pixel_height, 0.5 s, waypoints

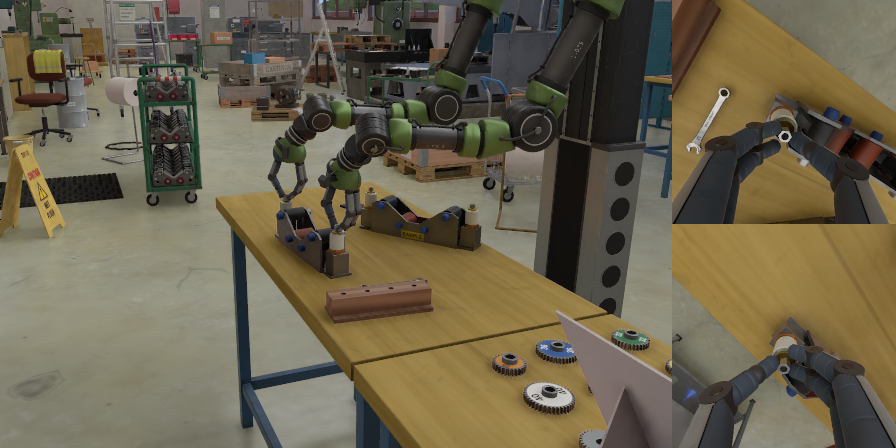R -134 470 1755, -9 100 -2, 97 8 -24, 9, tips 0 -14 145, 12 13 146, -12 11 146. L 6 470 1477, -9 100 1, -74 -7 67, 8, tips 0 14 145, 12 -12 146, -12 -10 147. Base. Camera 595, 0 30 95, 100 0 0

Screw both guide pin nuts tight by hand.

R287192125495557498498t500499500i500492500m500501500 L339223125495553501492t500494497i500506498m500506498 B500500500
